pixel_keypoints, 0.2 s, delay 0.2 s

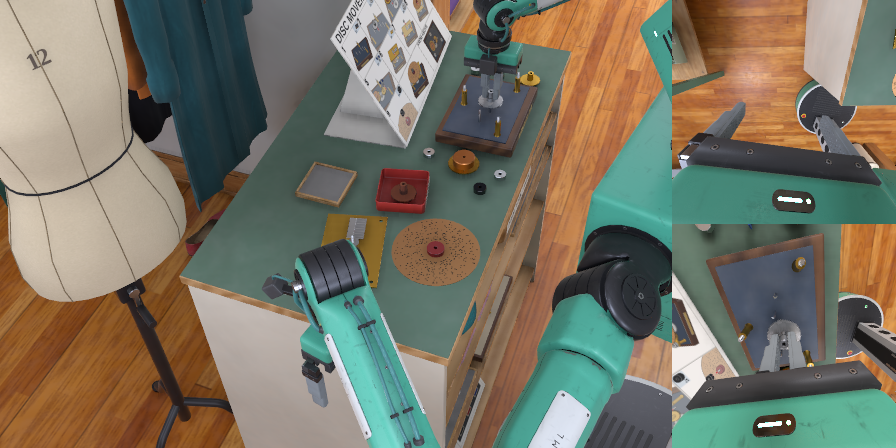R 332 -283 1748, 10 67 73, 91 24 -34, 12. L 13 201 1156, 9 67 73, 57 -64 52, 110. Base. Camera 1209, -9 -67 -73

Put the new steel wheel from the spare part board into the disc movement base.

R655240505648308504657310506 L500635500533662500481761500 B500500500
